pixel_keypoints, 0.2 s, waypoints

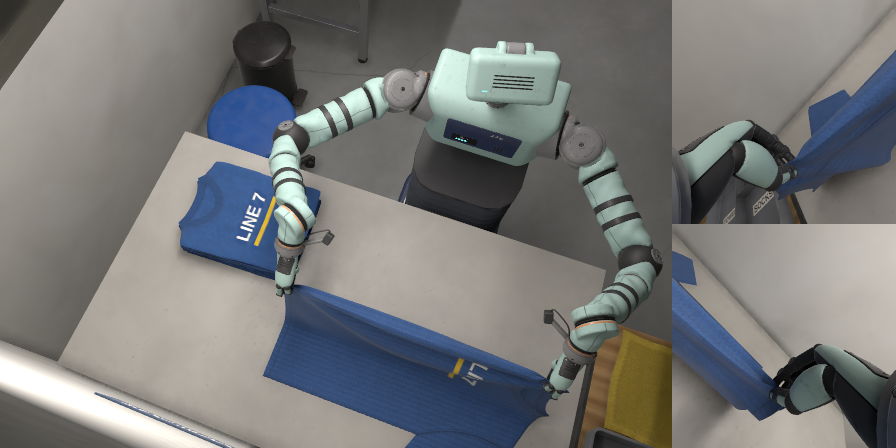R -108 142 1364, 1 39 92, -36 86 -36, 2, tips 14 33 103, 19 48 105, 4 48 105. L 465 343 1271, 2 39 92, 36 -86 36, 2, tips 12 -33 103, 17 -47 105, 2 -48 104. Base. Camera 1546, -2 -39 -92

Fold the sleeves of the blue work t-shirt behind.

R453553519459573517456581519t504529484i497478489m500491496 L730702520713712517710721519t506470484i499520490m501510495 B500500500
